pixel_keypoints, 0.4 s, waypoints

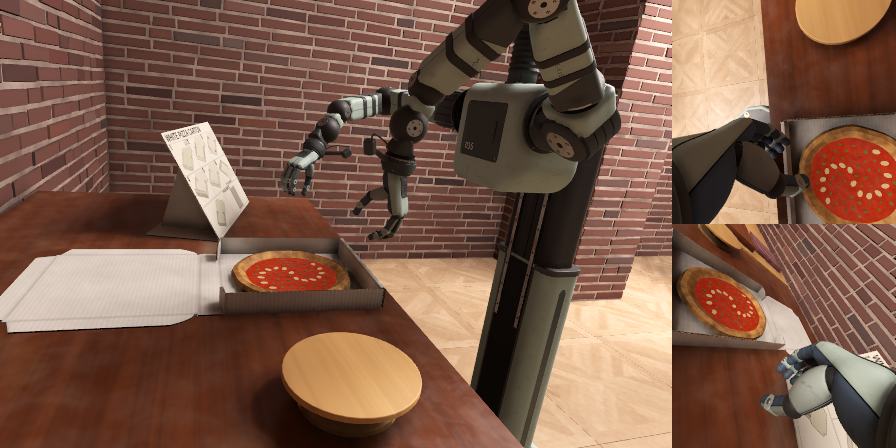R -103 -89 1206, -18 97 17, -59 4 -81, 34, tips 13 16 105, 18 62 106, 4 63 105, -11 63 102. L 59 -2 869, -68 53 50, -55 -82 12, 44, tips 12 -11 104, 18 -68 105, 3 -68 105, -10 -68 102. Base. Camera 1207, 10 -95 -29

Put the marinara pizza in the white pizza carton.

done
